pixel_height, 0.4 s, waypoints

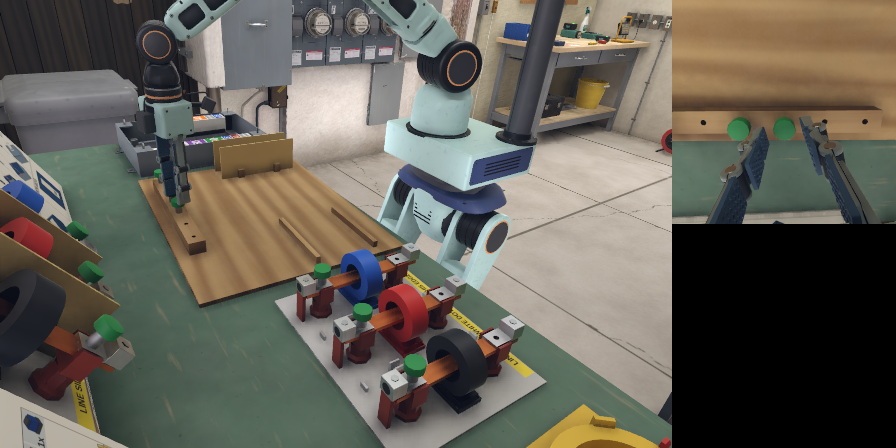R -304 404 843, 0 100 0, 71 0 -70, 42. Base. Camera 491, 3 48 87, 100 -5 0

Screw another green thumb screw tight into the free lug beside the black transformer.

R176194074500500500500 B500500500
